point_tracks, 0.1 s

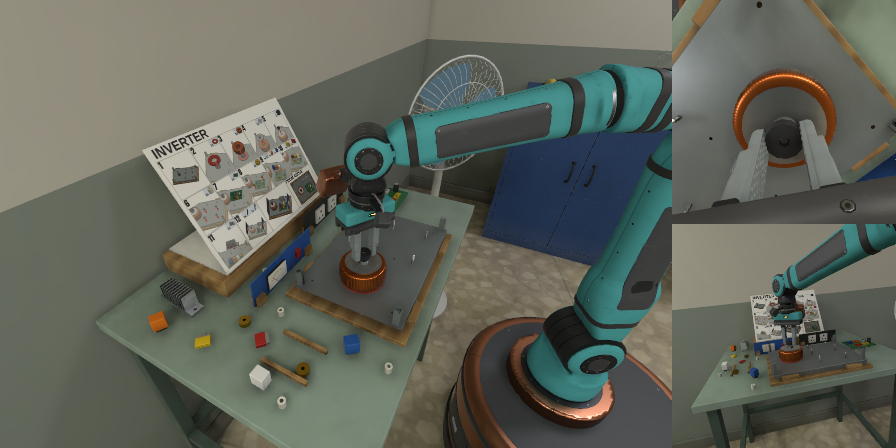R 59 59 707, 2 83 56, -88 28 -39, 29. Base. Camera 1385, -1 -82 -58
0: (364.9, 201.6, 0.640)
1: (372.6, 247.0, 0.716)
2: (353.2, 254.3, 0.697)
base: (0.000, 0.000, 0.000)

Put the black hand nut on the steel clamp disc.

0: (365.5, 202.0, 0.639)
1: (372.5, 251.4, 0.705)
2: (353.2, 250.5, 0.708)
